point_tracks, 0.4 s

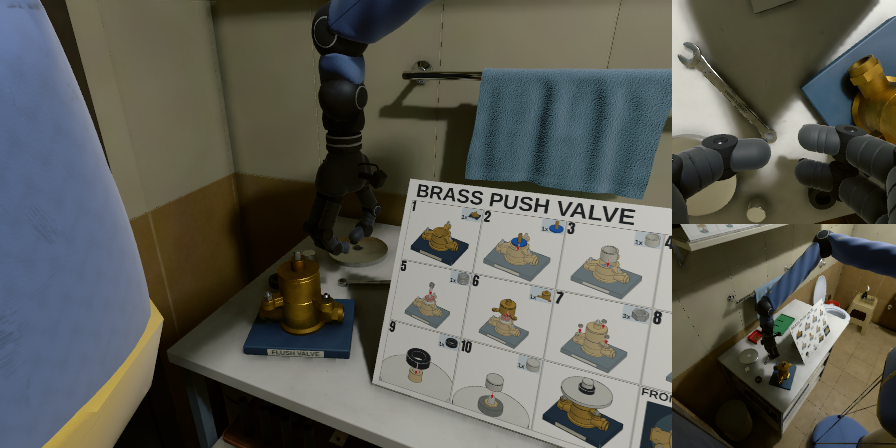R 20 39 798, 3 91 40, -74 29 -61, 19, tips 0 -22 159, 15 20 160, -15 20 160. Camera 1276, -4 -91 -42
0: (344.0, 181.6, 0.750)
1: (353.3, 240.6, 0.810)
2: (337.8, 247.6, 0.786)
3: (0.000, -0.022, 0.159)
4: (0.015, 0.020, 0.160)
5: (-0.015, 0.020, 0.160)

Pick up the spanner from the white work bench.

0: (360.0, 184.4, 0.742)
1: (366.6, 243.4, 0.804)
2: (354.6, 251.5, 0.776)
4: (0.015, 0.020, 0.161)
